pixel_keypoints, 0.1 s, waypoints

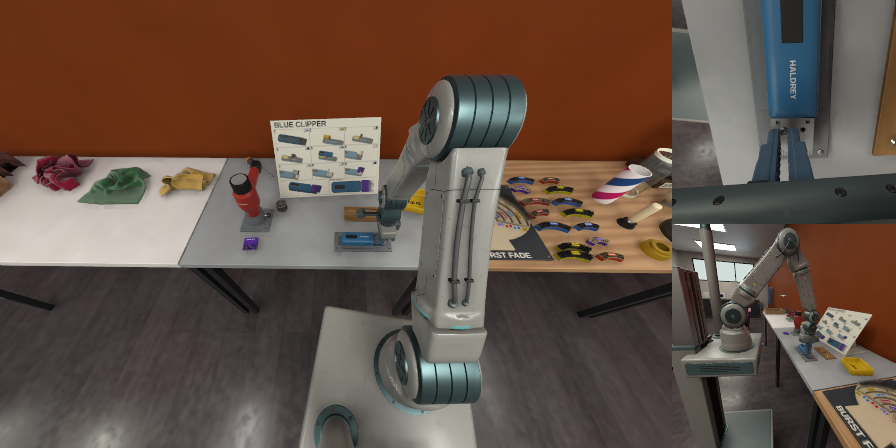R 164 56 814, 0 59 81, -3 -81 59, 7. Base. Camera 730, 0 -59 -81

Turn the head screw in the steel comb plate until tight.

R550492497542525502544520493 B500500500
